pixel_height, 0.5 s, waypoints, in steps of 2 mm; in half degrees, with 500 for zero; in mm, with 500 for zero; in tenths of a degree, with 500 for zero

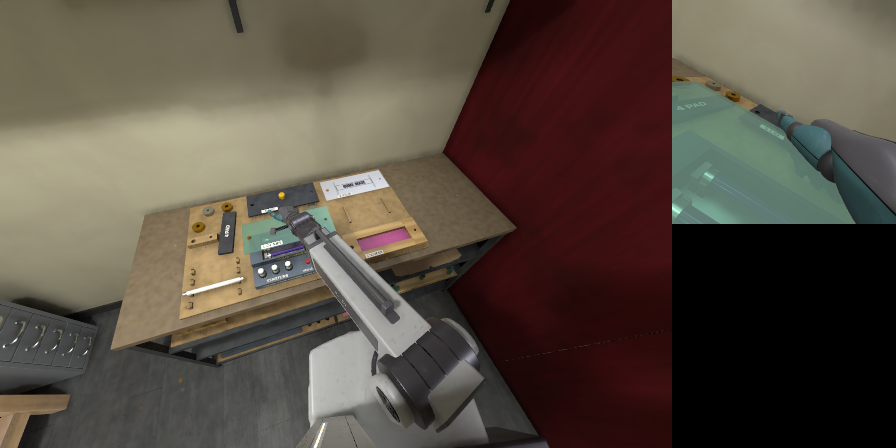R -221 751 562, -30 95 11, -31 -21 93, 0, tips 63 96 79, 21 31 62, 6 27 58, -12 25 52, -26 27 50. Base. Camera 1658, 0 80 60, 100 0 0

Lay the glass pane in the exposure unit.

R282224451499500499500t501499500i500503496m500504496r501503495l500501497 B500500500
